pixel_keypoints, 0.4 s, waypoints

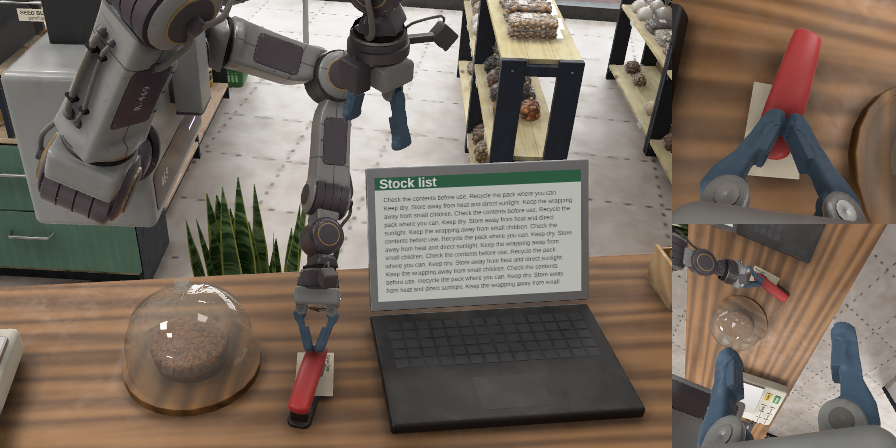R 48 -119 919, 1 77 64, 64 49 -59, 72. L -35 196 1255, -6 97 -25, -100 -4 7, 0. Base. Camera 922, 0 -83 -55

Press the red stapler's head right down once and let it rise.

R541210500 L482585510472691511484692511 B500500500
